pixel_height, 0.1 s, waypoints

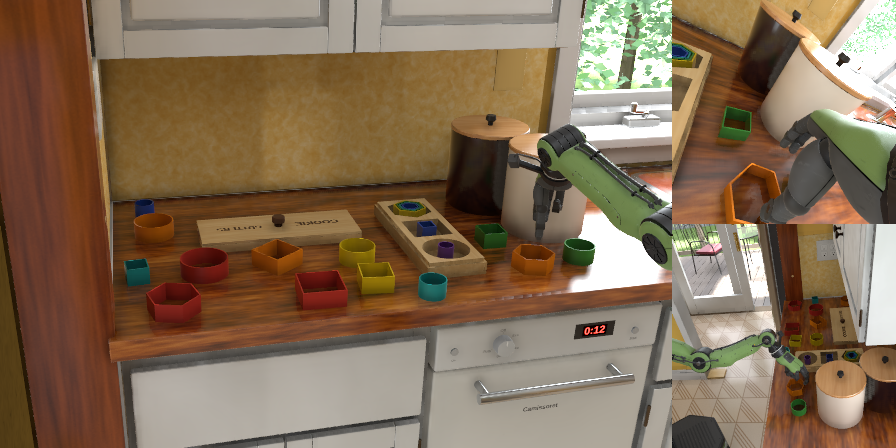R 425 619 1474, -1 100 1, 26 -1 97, 75, tips 15 2 124, 24 91 126, 7 92 126, -10 40 66. Base. Camera 710, 1 39 92, 100 -2 0

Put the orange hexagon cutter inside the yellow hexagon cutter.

R538223090499500498499t500500500i500500500m500500500r500500500 B498500501
